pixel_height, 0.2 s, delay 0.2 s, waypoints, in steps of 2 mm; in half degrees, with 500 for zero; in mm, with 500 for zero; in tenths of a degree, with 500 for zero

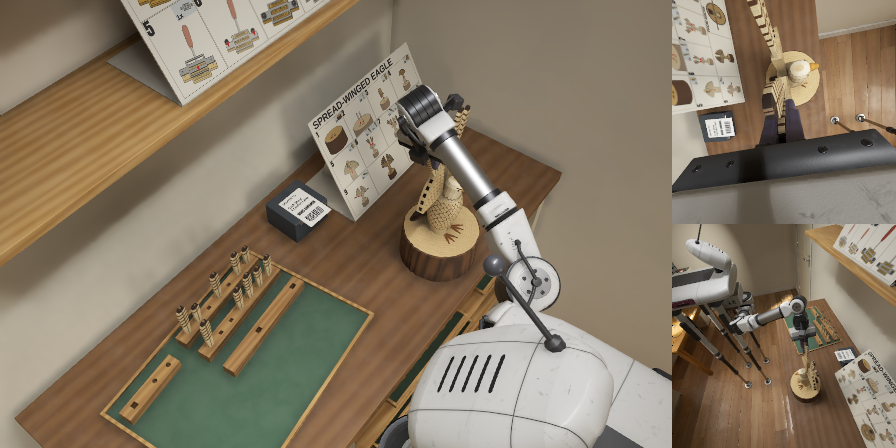R 190 993 973, 22 92 31, 82 -1 -57, 6. Base. Camera 2209, -1 78 63, 100 1 0

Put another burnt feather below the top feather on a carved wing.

R431162606500500499494 B500500500
